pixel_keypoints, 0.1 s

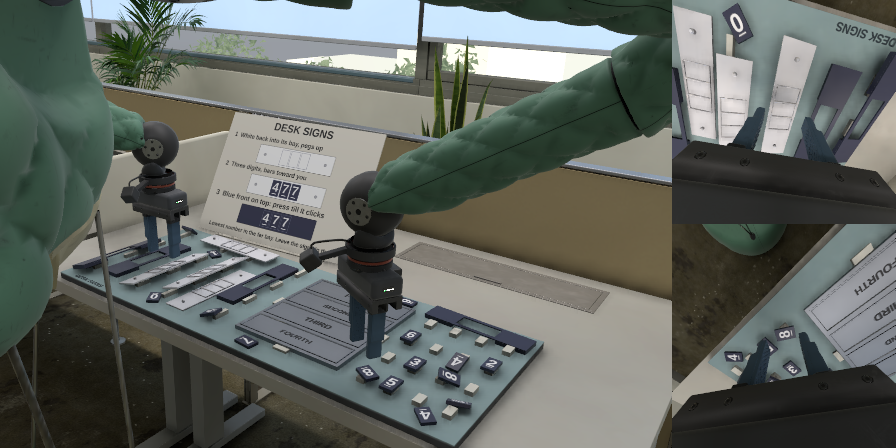R 42 169 955, -3 94 34, -42 -32 85, 42. L -342 48 1311, 0 95 32, -81 -19 55, 53. Camera 560, 3 -94 -34

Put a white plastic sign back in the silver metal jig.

R532559500 L325469507318549507342560507
